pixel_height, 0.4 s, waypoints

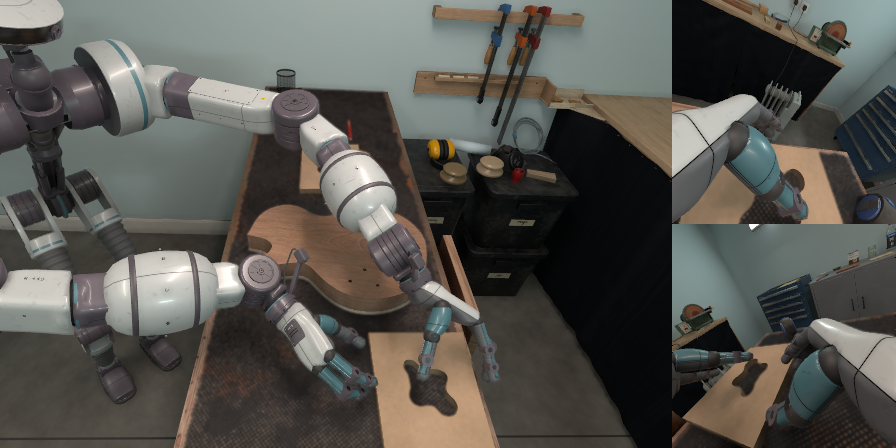R 89 704 453, 82 57 3, 11 -12 -99, 74, tips 21 11 153, 30 105 155, 6 106 155. L 265 690 429, 0 58 -82, -98 -16 -11, 116, tips 21 10 153, 30 -126 154, 6 -127 155. Camera 750, 4 63 77, 100 -6 0

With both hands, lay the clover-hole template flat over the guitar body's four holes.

R361368017500500500501t500499500i500500500m500501500 L454378035500499500499t500500500
